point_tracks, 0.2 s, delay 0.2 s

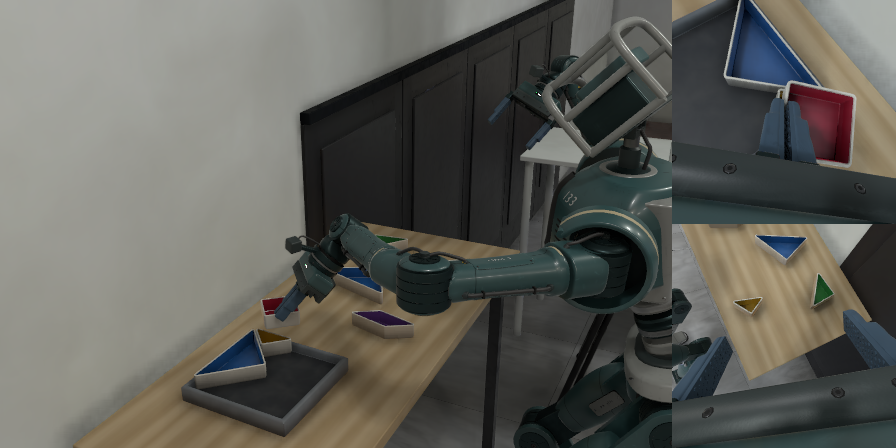R 432 -228 1846, -66 75 -1, -66 -57 49, 110. L -107 175 1479, -63 76 17, -20 -37 90, 3. Base. Camera 841, -3 -92 -39
0: (542.4, 94.0, 1.847)
1: (531.2, 144.4, 1.814)
2: (490.3, 117.2, 1.877)
10: (319.2, 266.3, 1.459)
11: (280.2, 308.9, 1.490)
12: (281.8, 314.5, 1.469)
base: (0.000, 0.000, 0.000)

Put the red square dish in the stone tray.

0: (542.5, 94.0, 1.846)
1: (531.2, 144.4, 1.814)
2: (490.4, 117.2, 1.877)
10: (322.3, 289.7, 1.402)
11: (281.9, 335.2, 1.427)
12: (284.0, 340.5, 1.409)
